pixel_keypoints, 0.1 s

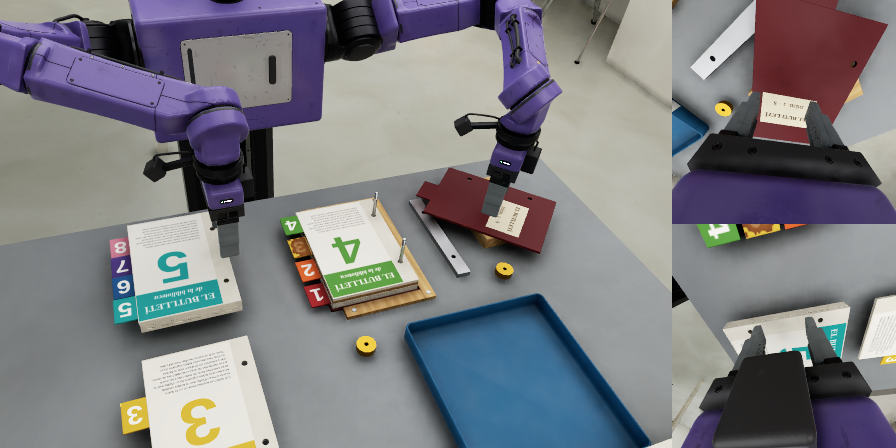R -173 16 904, -6 74 67, 33 65 -68, 58. L 287 -49 1036, -6 73 68, 43 -60 67, 64. Base. Camera 726, 6 -73 -68

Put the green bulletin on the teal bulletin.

R422393545419460540430506542 L676376500663439500652478500 B500500500
